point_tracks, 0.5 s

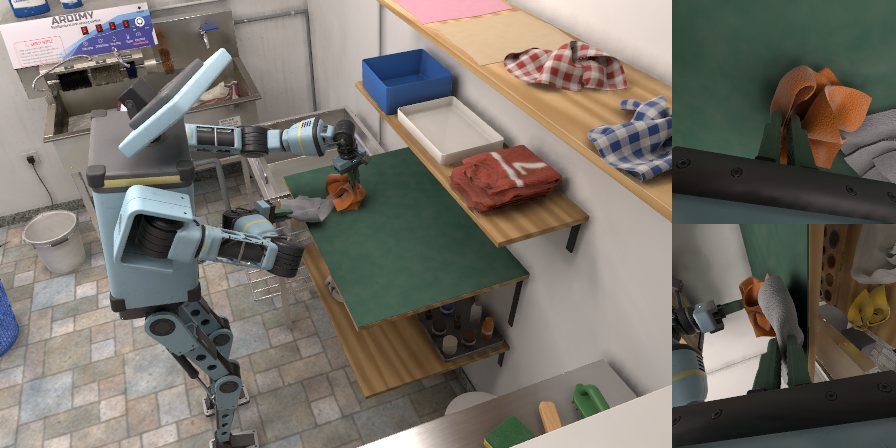R -161 -33 1860, 78 -15 61, -20 87 46, 8. L 67 -151 1954, 19 70 68, -83 49 -27, 8. Base. Camera 2092, -5 -77 -64
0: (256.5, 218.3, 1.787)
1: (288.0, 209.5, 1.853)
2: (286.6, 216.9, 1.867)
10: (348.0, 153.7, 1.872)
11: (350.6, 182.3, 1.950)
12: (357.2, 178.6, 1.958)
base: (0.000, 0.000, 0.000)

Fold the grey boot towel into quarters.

0: (262.5, 210.8, 1.766)
1: (295.3, 207.2, 1.832)
2: (293.2, 214.1, 1.844)
10: (351.1, 156.4, 1.892)
11: (354.3, 184.2, 1.972)
12: (360.0, 180.2, 1.981)
